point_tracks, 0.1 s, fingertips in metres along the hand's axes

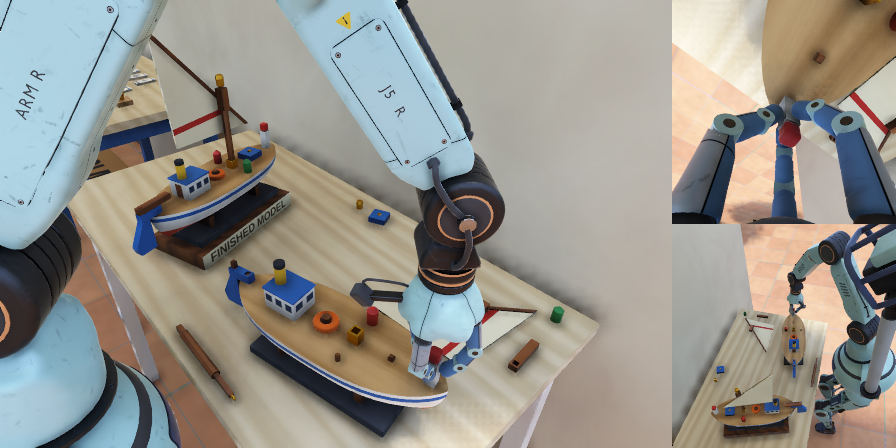R 122 179 586, 3 81 58, 60 -47 64, 13, tips 0 -10 147, 15 9 147, -14 9 148. Base. Camera 614, -1 -82 -57
0: (441.4, 295.6, 0.517)
1: (425.0, 373.1, 0.576)
2: (437.2, 355.7, 0.597)
3 thumb: (0.000, -0.010, 0.147)
4 index: (0.015, 0.009, 0.147)
5 middle: (-0.014, 0.009, 0.148)
base: (0.000, 0.000, 0.000)

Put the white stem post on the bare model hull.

0: (441.6, 294.8, 0.516)
1: (424.4, 373.5, 0.574)
2: (437.9, 354.3, 0.597)
3 thumb: (0.000, -0.012, 0.147)
4 index: (0.017, 0.010, 0.147)
5 middle: (-0.017, 0.010, 0.148)
